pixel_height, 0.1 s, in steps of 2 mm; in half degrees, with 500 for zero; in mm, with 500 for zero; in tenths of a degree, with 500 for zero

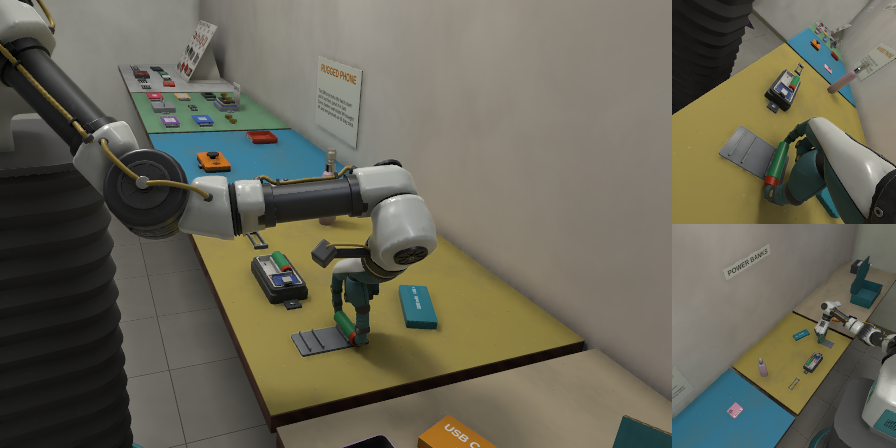R 50 468 731, 0 100 0, -39 0 92, 46, tips 15 5 125, 15 87 126, 6 45 63, -10 43 56, -22 41 51. Base. Camera 1381, 2 39 92, 100 -6 0

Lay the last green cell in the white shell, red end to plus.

R348317460500500500485t500512500i501488500m500500500r500501500l500500500 B500500500
